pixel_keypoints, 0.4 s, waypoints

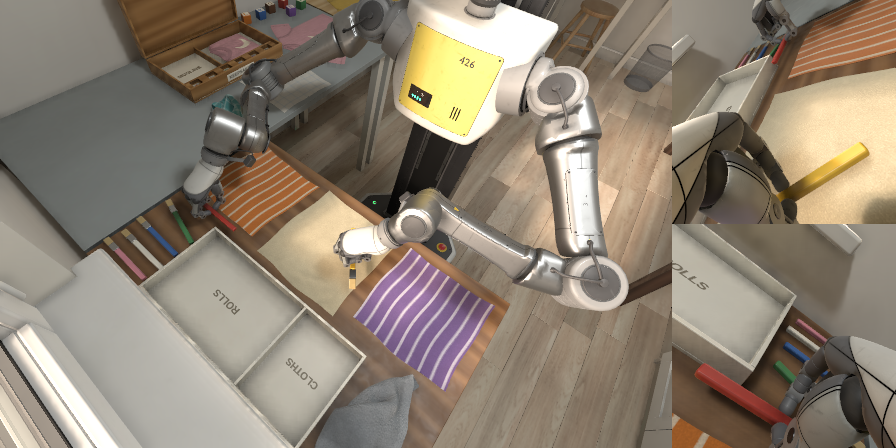R -331 -36 891, -6 55 83, -66 60 -45, 1, tips 18 39 122, 19 64 123, 7 48 69, -11 45 62. L 43 85 828, -6 55 83, 100 4 4, 1, tips 18 -39 123, 19 -64 124, 7 -48 70, -11 -46 62. Base. Camera 774, 6 -56 -83

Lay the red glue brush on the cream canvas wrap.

R364434500378476498374481502t499504499i501495498m500500500r500500500 L516497520513536519508537516t501495498i501505498m500500500r500500500 B500500500
